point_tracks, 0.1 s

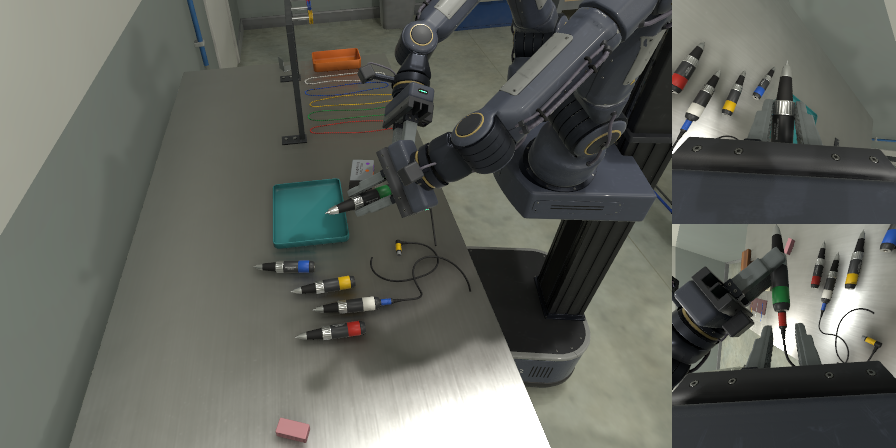R 115 -115 812, -15 97 -18, -30 13 94, 26. L 40 -39 770, -74 34 58, -36 -93 9, 25. Camera 1592, -5 -72 -70
0: (408.1, 96.1, 0.834)
1: (405.6, 154.8, 0.791)
2: (394.4, 161.6, 0.834)
10: (419.4, 171.2, 0.700)
11: (354.2, 187.5, 0.771)
12: (363.9, 212.4, 0.768)

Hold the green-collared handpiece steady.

0: (408.0, 97.3, 0.835)
1: (405.5, 156.0, 0.791)
2: (394.3, 162.8, 0.834)
10: (419.4, 169.3, 0.702)
11: (356.7, 192.0, 0.773)
12: (361.0, 203.1, 0.771)
